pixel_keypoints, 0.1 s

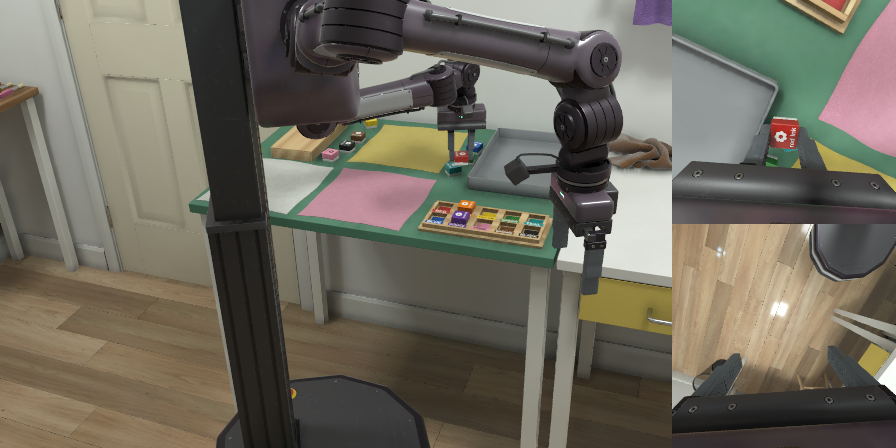R 329 52 1083, 7 87 49, -7 -48 87, 110. L 300 -167 1882, 7 87 49, -100 3 9, 32. Base. Camera 862, -7 -87 -49

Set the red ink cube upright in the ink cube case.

R743439500752593500720519500 L619335481609407482629407480 B500500500
